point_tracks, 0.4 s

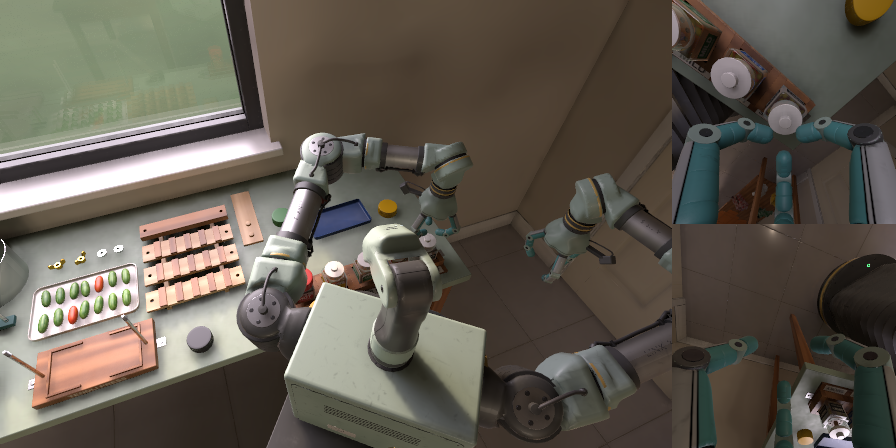R 516 98 957, -2 65 76, -99 11 -12, 66, tips 0 -41 143, 35 21 143, -36 20 143. L 248 18 1031, -1 65 76, -2 -76 65, 28, tips 0 23 131, 18 -11 131, -19 -11 131. Base. Camera 929, 1 -65 -76
0: (569.0, 232.1, 0.866)
1: (561.8, 260.8, 0.962)
2: (529.4, 265.2, 0.952)
3: (0.000, -0.041, 0.143)
4: (0.035, 0.021, 0.143)
5: (-0.036, 0.020, 0.143)
10: (438.4, 198.2, 0.940)
11: (427.3, 223.1, 1.047)
12: (430.5, 237.1, 1.016)
13: (0.000, 0.023, 0.131)
14: (0.018, -0.011, 0.131)
15: (-0.019, -0.011, 0.131)
base: (0.000, 0.000, 0.000)

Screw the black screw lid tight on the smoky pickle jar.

0: (568.7, 232.6, 0.868)
1: (561.8, 261.3, 0.964)
2: (529.3, 265.7, 0.954)
3: (0.000, -0.040, 0.143)
4: (0.036, 0.021, 0.143)
10: (440.6, 191.2, 0.924)
11: (422.8, 212.6, 1.042)
12: (438.6, 236.9, 0.987)
13: (0.000, 0.042, 0.144)
14: (0.036, -0.021, 0.145)
15: (-0.037, -0.021, 0.145)
